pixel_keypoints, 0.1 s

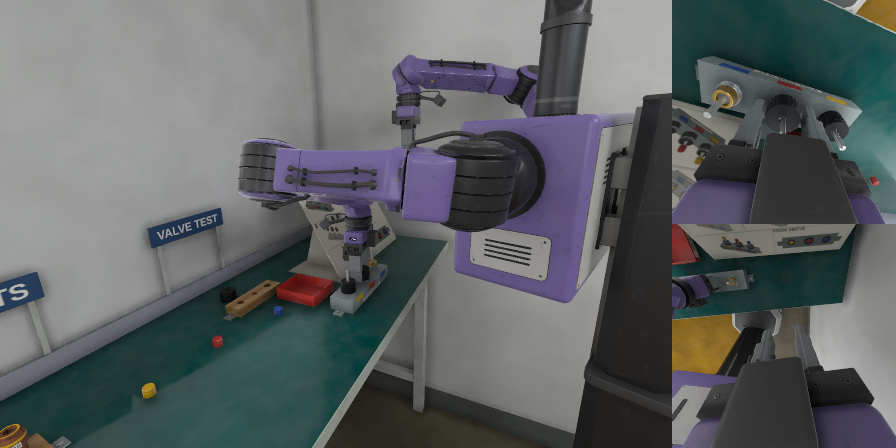R 212 -214 972, 5 96 28, 41 -27 87, 31. L 64 126 873, 5 96 28, -37 28 -89, 54. Base. Camera 419, -5 -96 -27

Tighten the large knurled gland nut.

R571325500 L522505500528579497518563501 B500500500
